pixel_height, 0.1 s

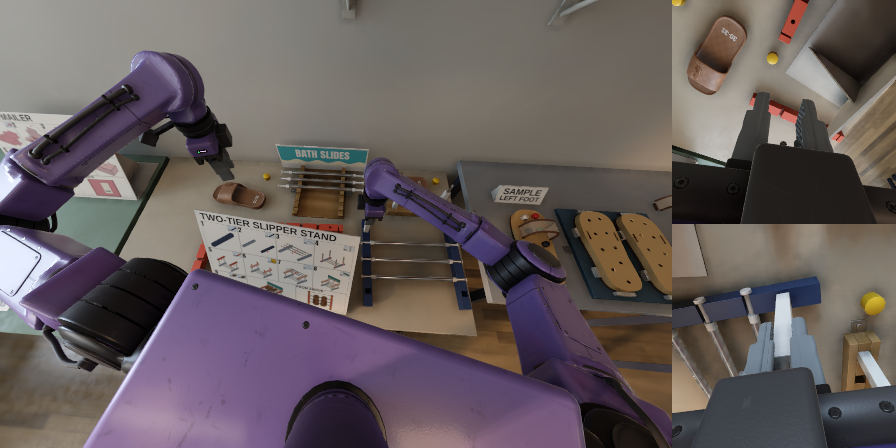R 107 633 342, 0 100 0, 3 0 100, 15. L -266 426 364, 0 100 0, 22 0 -98, 26. Base. Head 17 63. Camera 748, 0 89 45, 100 0 0

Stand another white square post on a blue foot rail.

R368218115500500500516 L226169322500500500500 E499500
